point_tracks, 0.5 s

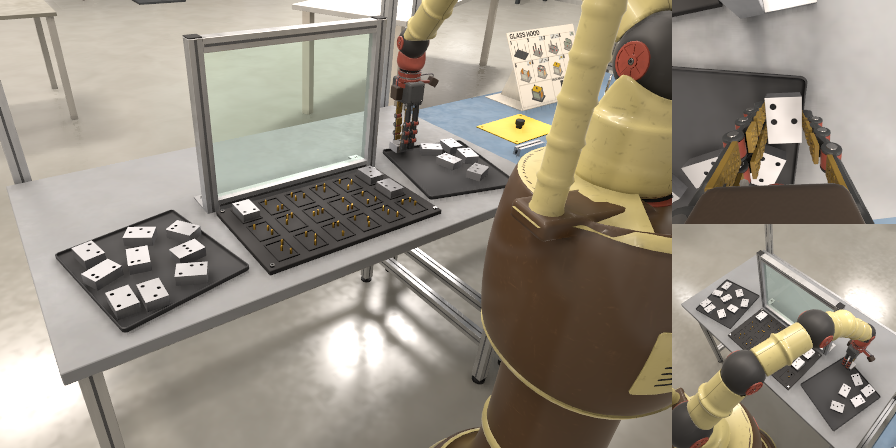R 195 -249 1523, -4 84 54, -45 -49 75, 41. Base. Camera 648, 4 -84 -54
0: (405.7, 98.7, 1.459)
1: (406.9, 142.3, 1.500)
2: (395.6, 134.5, 1.546)
base: (0.000, 0.000, 0.000)

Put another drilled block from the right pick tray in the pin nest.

0: (406.3, 92.0, 1.448)
1: (406.7, 135.4, 1.493)
2: (397.1, 129.1, 1.532)
